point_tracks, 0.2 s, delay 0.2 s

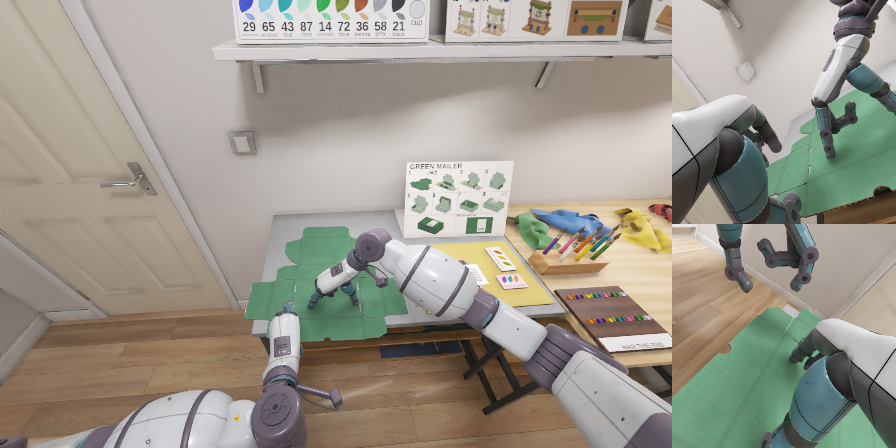R -10 248 768, 0 77 64, -99 8 -10, 84, tips 25 -12 152, 22 130 153, 8 54 93. L -120 278 644, -13 28 95, 20 95 -25, 39, tips 22 -17 145, 22 -99 146, 8 -54 93. Base. Camera 1523, 0 -74 -67
0: (331.7, 277.7, 0.692)
1: (348.2, 300.0, 0.773)
2: (315.5, 303.5, 0.763)
3: (0.025, -0.012, 0.152)
4: (0.022, 0.130, 0.153)
5: (0.008, 0.054, 0.093)
10: (286.8, 335.3, 0.530)
11: (291.3, 340.1, 0.636)
12: (288.0, 316.6, 0.651)
13: (0.022, -0.017, 0.145)
14: (0.022, -0.099, 0.146)
15: (0.008, -0.054, 0.093)
base: (0.000, 0.000, 0.000)

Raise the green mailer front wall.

0: (343.9, 263.3, 0.718)
1: (359.3, 287.1, 0.796)
2: (327.0, 288.4, 0.793)
3: (0.021, -0.013, 0.152)
5: (0.009, 0.054, 0.093)
10: (286.8, 335.3, 0.530)
11: (291.3, 340.2, 0.636)
12: (288.0, 316.5, 0.651)
14: (0.022, -0.099, 0.147)
